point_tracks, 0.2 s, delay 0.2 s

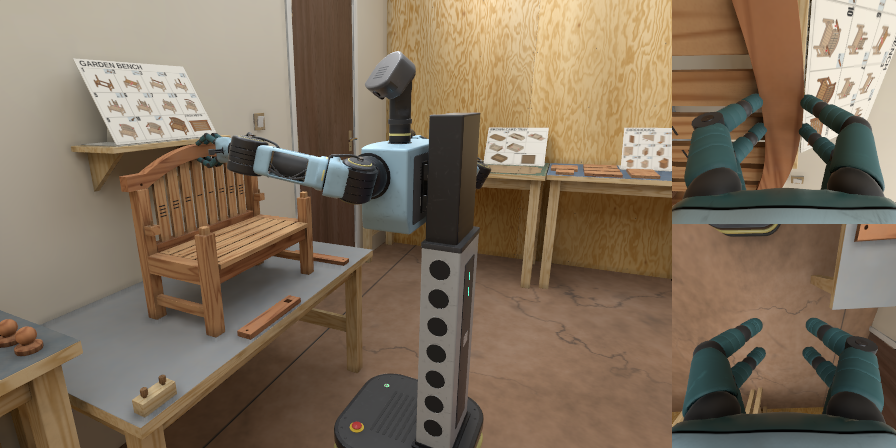R 283 -133 1742, 2 96 27, -86 -12 49, 44, tips 19 -30 131, 19 30 131, -19 30 131, -19 -30 131. L -453 -253 1456, -88 -7 47, -5 -97 -23, 37, tips 19 24 129, 19 -29 131, -19 -28 131, -19 25 130. Base. Camera 648, -3 -96 -27
0: (404.5, 161.4, 1.710)
1: (411.3, 191.3, 1.727)
2: (396.6, 190.0, 1.758)
3: (0.019, -0.030, 0.131)
4: (0.019, 0.030, 0.131)
5: (-0.019, 0.030, 0.131)
6: (-0.019, -0.030, 0.131)
10: (229.5, 148.9, 1.399)
11: (201.9, 140.9, 1.449)
12: (203.8, 157.7, 1.462)
13: (0.019, 0.024, 0.129)
14: (0.019, -0.029, 0.131)
15: (-0.019, -0.028, 0.131)
16: (-0.019, 0.025, 0.130)
base: (0.000, 0.000, 0.000)

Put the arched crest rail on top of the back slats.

0: (404.4, 161.4, 1.710)
1: (411.2, 191.3, 1.727)
2: (396.5, 190.0, 1.758)
6: (-0.019, -0.029, 0.131)
10: (229.5, 148.6, 1.400)
11: (201.7, 139.8, 1.449)
12: (203.9, 158.6, 1.464)
13: (0.019, 0.028, 0.129)
14: (0.019, -0.034, 0.131)
15: (-0.019, -0.033, 0.131)
16: (-0.019, 0.029, 0.130)
